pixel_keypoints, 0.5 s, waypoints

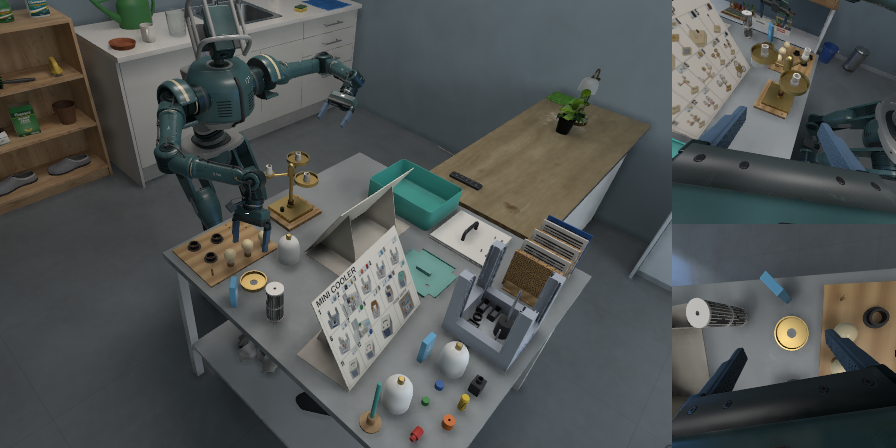R -277 63 1514, -11 95 29, -87 -24 44, 109. L -19 -423 1908, -48 85 -20, -84 -39 37, 99. Base. Camera 1193, 8 -77 -63

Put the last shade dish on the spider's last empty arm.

R422517547436575552399563523 L508309500 B500500500
